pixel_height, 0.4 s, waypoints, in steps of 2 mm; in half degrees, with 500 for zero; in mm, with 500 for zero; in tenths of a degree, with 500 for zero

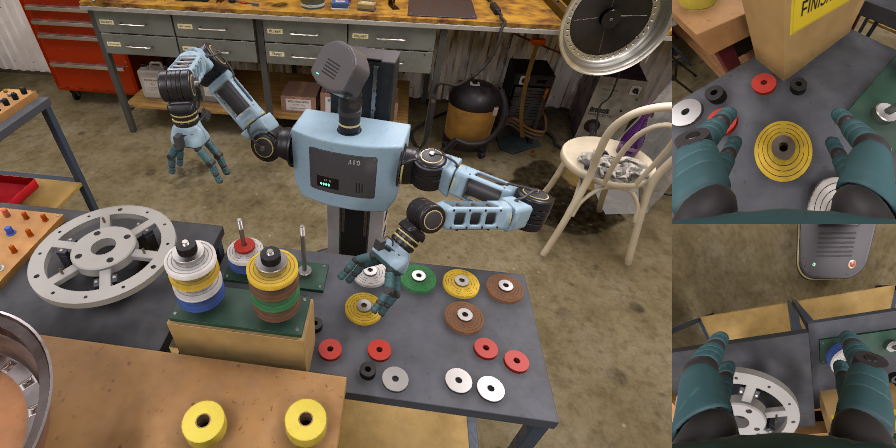R -342 625 897, 0 100 0, 96 0 -29, 112, tips 19 -66 131, 19 66 131, -19 66 131, -19 -66 131. L 64 759 617, -62 64 -46, -60 0 80, 98, tips 19 57 131, 19 -57 131, -19 -57 131, -19 57 131. Base. Camera 1610, 0 67 74, 100 -1 0

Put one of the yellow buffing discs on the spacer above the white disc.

R198169492 L361302405500500500501t500500500i500499500m500500500r500500500 B500500500
